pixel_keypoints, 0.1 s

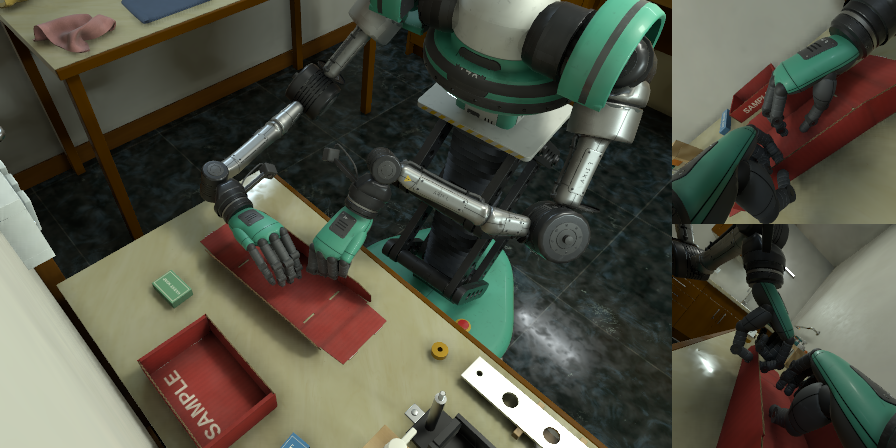R -84 87 943, 41 88 24, 51 0 -86, 21, tips 16 28 125, 21 64 126, 4 64 125, -13 64 122, -28 66 110. L -13 83 958, -4 69 72, 68 -51 52, 0, tips 18 -38 102, 19 -54 105, 7 -44 65, -10 -40 63, -21 -39 57. Base. Camera 794, 1 -66 -75

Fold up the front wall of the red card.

R421468483442555507463561462t504460497i500511500m500512500r500510500l500511500 L494504509497565509489575509t501492498i502511495m499499499r500500497l501499498 B500500500
